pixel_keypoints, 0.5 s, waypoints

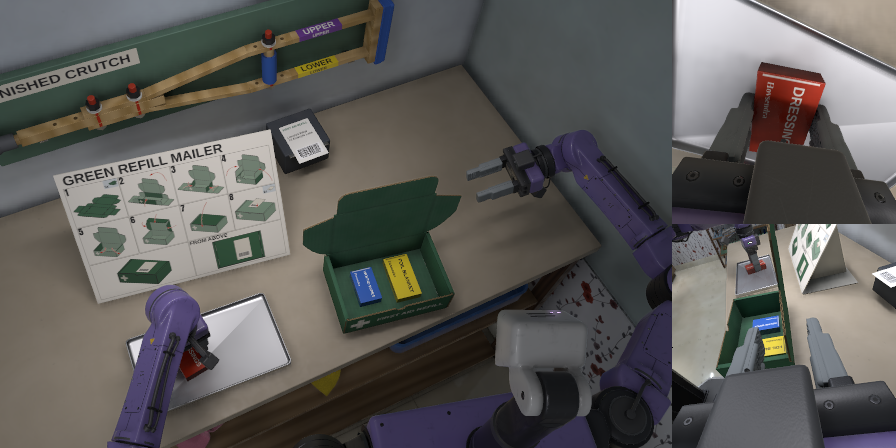R 289 -80 1350, -94 33 2, -28 -83 48, 44. L -298 258 1327, -7 51 86, 82 -46 34, 56. Base. Camera 2110, 7 -51 -85

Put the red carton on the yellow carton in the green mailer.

L342643469365664471334692472 B500500500
